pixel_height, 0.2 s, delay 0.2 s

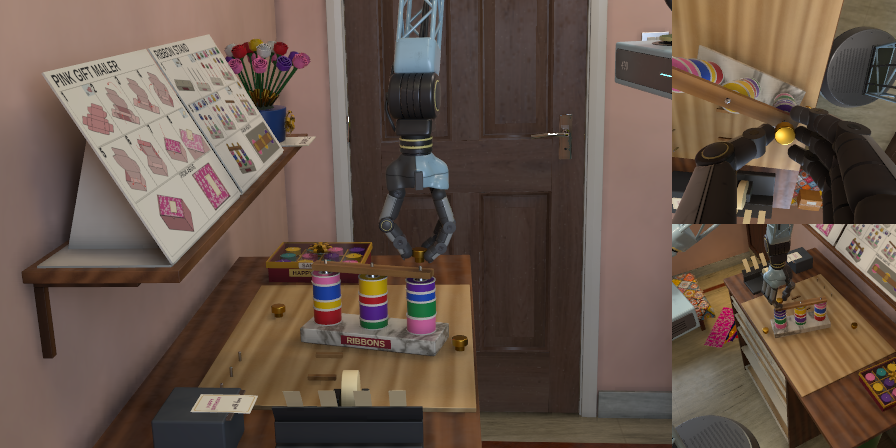R 131 475 1648, 0 100 0, 100 0 -2, 24, tips 0 -24 176, 30 16 177, 0 24 179, -30 17 177. Camera 680, -1 25 97, 100 4 0

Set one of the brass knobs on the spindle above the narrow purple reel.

R419249198499500501485t500507498i500501500m500489497r500499500
